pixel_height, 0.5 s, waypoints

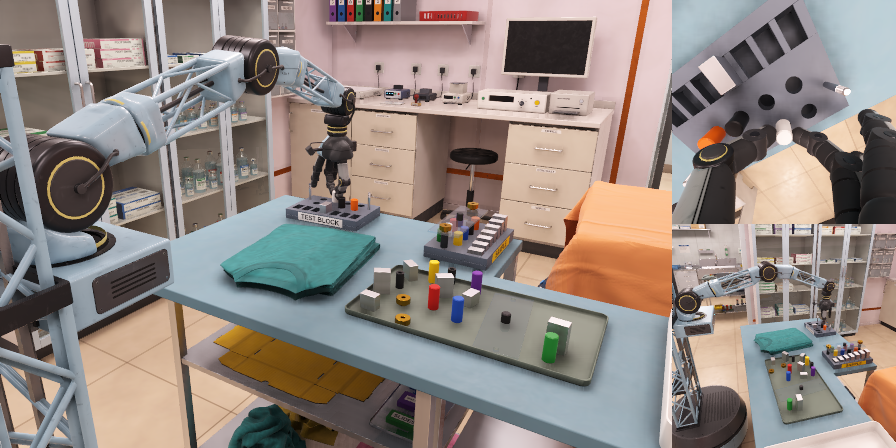R 1 467 1604, -2 100 5, -44 -5 90, 16, tips 0 -21 175, 30 99 175, 0 19 177, -30 102 174. Base. Camera 537, 0 34 94, 100 0 0

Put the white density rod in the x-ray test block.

R335190068500500500486t500501500i500500500m500499500r500501500 B500500500
